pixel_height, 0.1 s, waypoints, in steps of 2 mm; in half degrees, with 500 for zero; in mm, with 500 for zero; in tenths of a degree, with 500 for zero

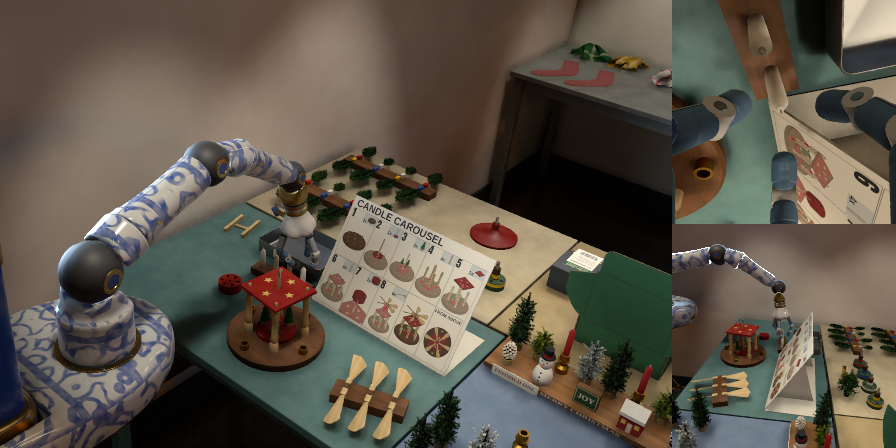R 7 1090 1646, 18 98 4, 96 -19 21, 45, tips 0 -31 147, 26 15 147, -26 15 146. Base. Camera 1937, 4 51 86, 100 -9 0

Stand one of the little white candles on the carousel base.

R302262417500501500490t500506500i496498500m504497500 B499500500
